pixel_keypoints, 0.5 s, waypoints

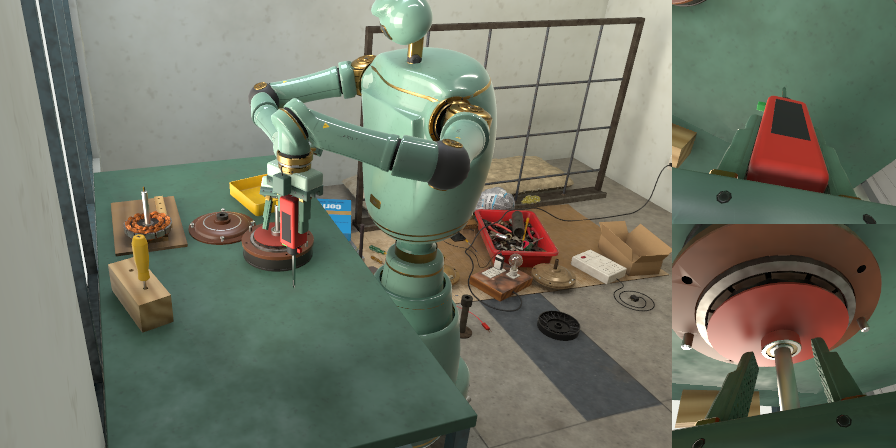R -148 7 1594, -16 98 -10, 97 14 -18, 51. L -84 -3 1267, -4 88 47, 75 34 -57, 42. Base. Camera 842, 4 -88 -47

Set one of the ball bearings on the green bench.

R449435500429500499453505500 L459413500466502502449489497 B500500500
